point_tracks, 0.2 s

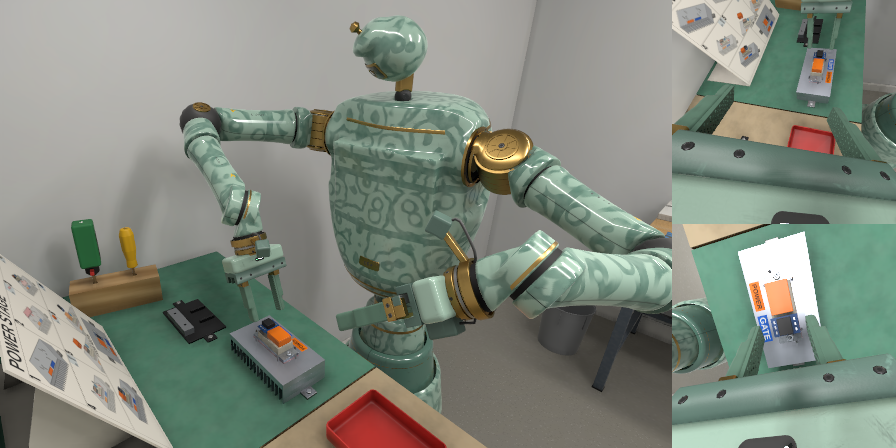R -139 170 774, 22 97 12, -74 24 -63, 50. L 49 121 521, -77 33 55, 59 5 80, 110. Base. Camera 572, 4 -93 -38
0: (250.9, 250.6, 0.759)
1: (280.0, 301.9, 0.796)
2: (250.3, 315.3, 0.752)
10: (455.4, 292.6, 0.455)
11: (394.4, 307.3, 0.573)
12: (343.7, 320.4, 0.469)
base: (0.000, 0.000, 0.000)

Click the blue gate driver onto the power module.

0: (251.4, 231.5, 0.751)
1: (280.8, 284.1, 0.788)
2: (250.8, 296.7, 0.744)
10: (455.3, 292.5, 0.456)
11: (394.4, 307.3, 0.573)
12: (343.6, 320.3, 0.469)
